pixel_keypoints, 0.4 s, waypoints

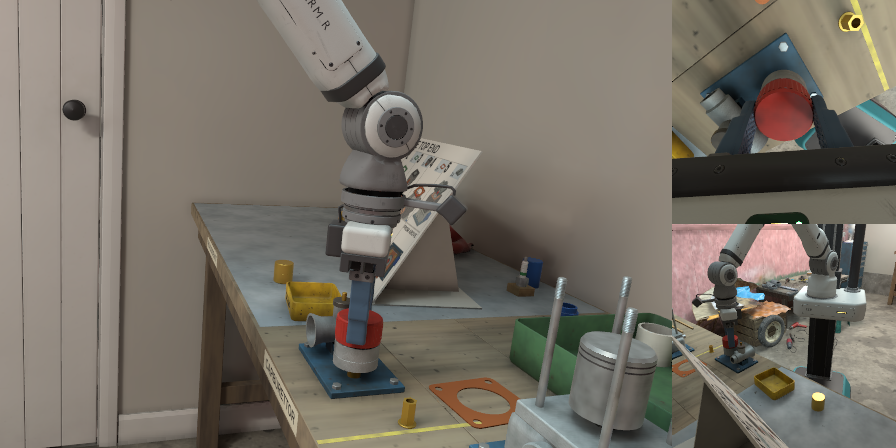R 27 113 640, -9 98 20, -14 18 -97, 51. Camera 307, 10 -98 -20

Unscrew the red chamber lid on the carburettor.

R533493501525628509518666492
